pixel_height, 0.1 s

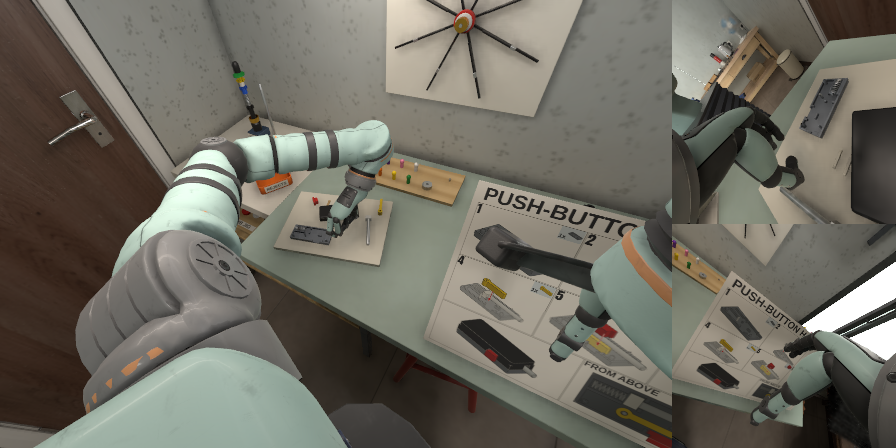R 194 272 113, 0 100 0, 77 0 63, 81, tips 13 -10 103, 18 89 104, 3 90 105. L -41 520 434, 0 100 0, 65 0 76, 16, tips 14 -19 91, 14 -58 91, 5 -37 62. Camera 566, -9 75 65, 99 11 0

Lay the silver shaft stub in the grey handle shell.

R588310294500500500500 L352231045500543500499i500499501m500500500
